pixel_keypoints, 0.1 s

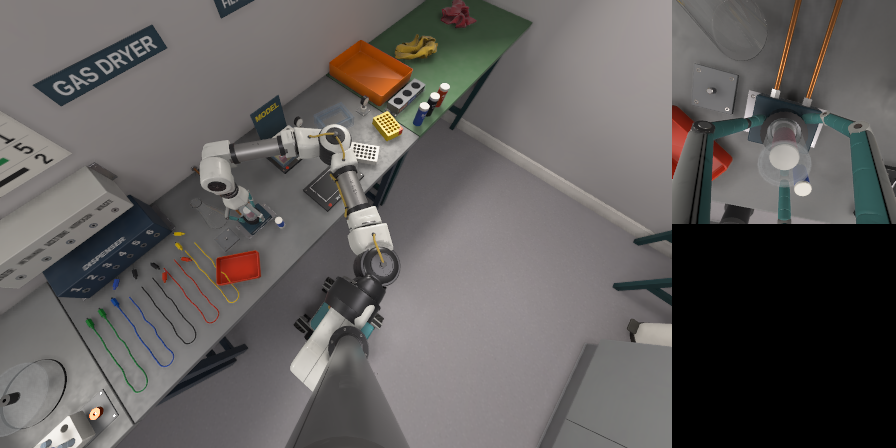R -339 -33 908, 0 35 94, 85 -50 19, 62, tips 0 -37 199, 33 18 199, -32 20 199. Camera 892, 0 -36 -93

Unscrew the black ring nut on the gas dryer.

R404467499413497495420476503t500519496i474486493m525487493
